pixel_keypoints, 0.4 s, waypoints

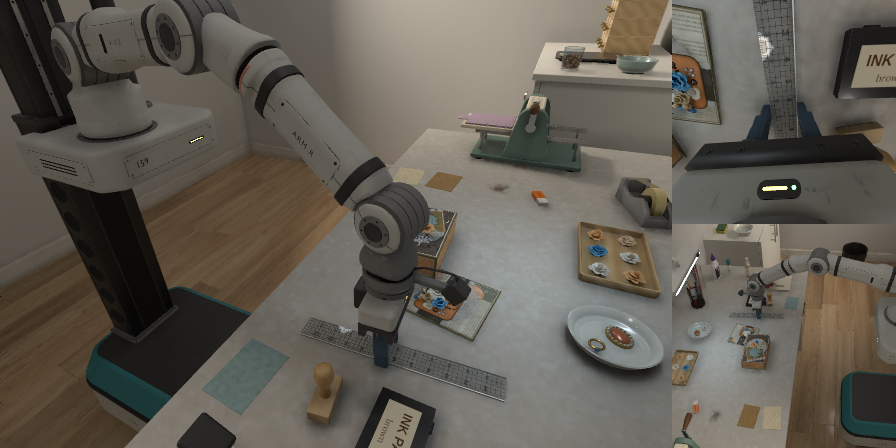R 75 183 569, 4 85 53, -41 50 -77, 37. Camera 1221, -4 -85 -53

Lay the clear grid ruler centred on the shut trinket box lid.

R551576486554654482544688495
